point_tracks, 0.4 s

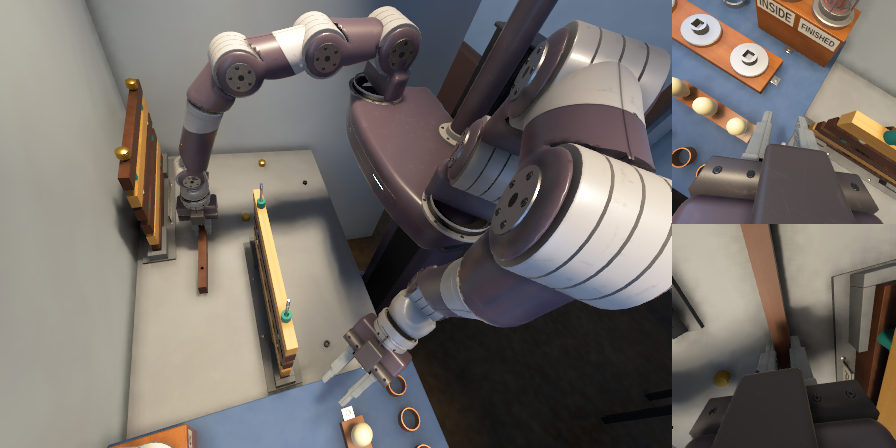R -382 16 890, -19 61 76, -95 7 -30, 20. L 5 268 514, -63 74 24, -64 -67 38, 34. Base. Camera 1522, 19 -62 -76
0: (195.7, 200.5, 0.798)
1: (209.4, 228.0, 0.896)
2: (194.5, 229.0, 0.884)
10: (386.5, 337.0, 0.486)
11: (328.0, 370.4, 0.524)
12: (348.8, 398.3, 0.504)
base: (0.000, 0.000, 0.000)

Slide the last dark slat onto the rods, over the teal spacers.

0: (193.0, 186.5, 0.746)
1: (204.0, 217.5, 0.840)
2: (196.0, 218.0, 0.834)
10: (386.6, 337.0, 0.486)
11: (328.1, 370.5, 0.524)
12: (349.0, 398.3, 0.504)
